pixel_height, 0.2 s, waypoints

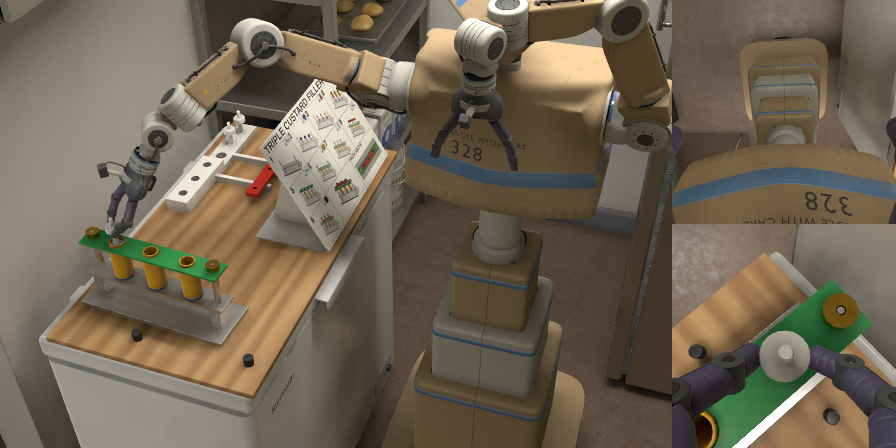R -526 1166 1477, -51 84 -21, -40 -1 92, 25, tips 0 -21 146, 0 21 146. L 207 955 1371, 0 100 0, -93 0 36, 126, tips 0 75 146, 0 -74 147. Base. Camera 1390, -3 63 78, 100 5 0

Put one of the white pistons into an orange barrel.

R115232204499501499485t500514495i500481493 L474156434500500500500 B500500500
